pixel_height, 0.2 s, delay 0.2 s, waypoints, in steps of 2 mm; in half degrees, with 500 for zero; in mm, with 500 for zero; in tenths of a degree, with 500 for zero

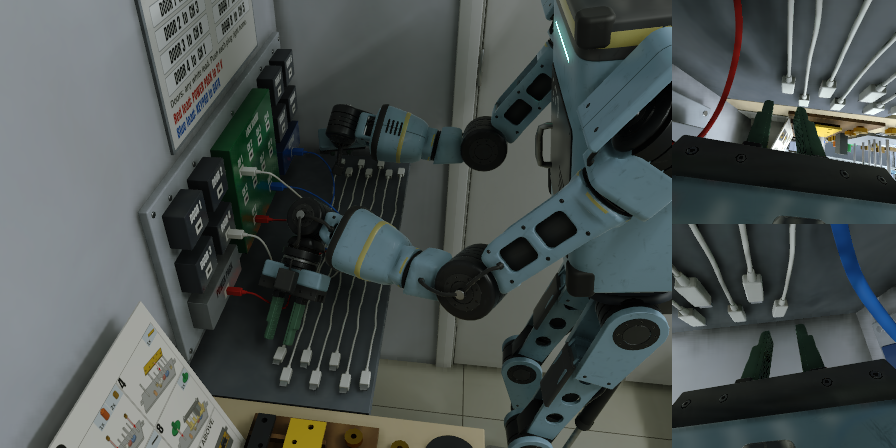R -27 781 1386, -6 71 70, -100 0 -9, 30. L -137 783 750, -30 71 -64, 91 0 -42, 27. Base. Camera 1630, -3 59 81, 100 5 0

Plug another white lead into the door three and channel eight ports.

R339159410500499500500 L280345410500500500500 B500500500
